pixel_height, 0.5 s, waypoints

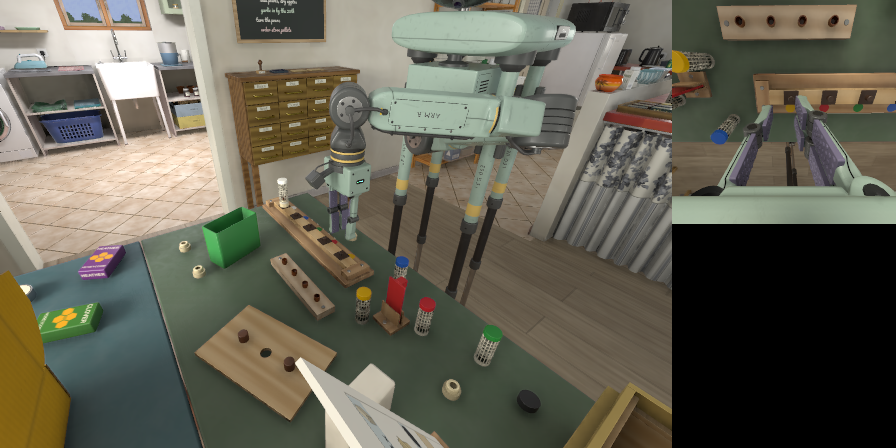R 24 359 561, 0 100 0, -57 0 82, 28. Camera 472, 1 53 85, 100 -1 0

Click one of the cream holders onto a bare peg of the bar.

R376246138500499499510
